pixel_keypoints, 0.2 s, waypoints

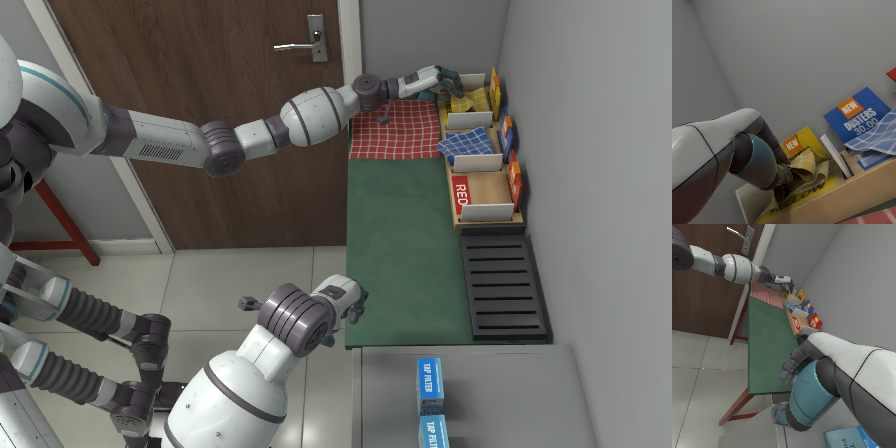R 3 189 1048, 8 63 78, 53 -69 50, 40, tips 21 28 153, 30 88 155, 6 88 154. L 340 -365 1604, 86 24 44, -49 58 65, 0, tips 19 -47 154, 25 -66 155, 6 -65 154. Base. Camera 1125, -8 -62 -78

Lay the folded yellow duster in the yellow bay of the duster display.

R495599500493667501508633499t500500500m500500500 L583288501615314502619306502t505471489i503521492m501508496 B500500500
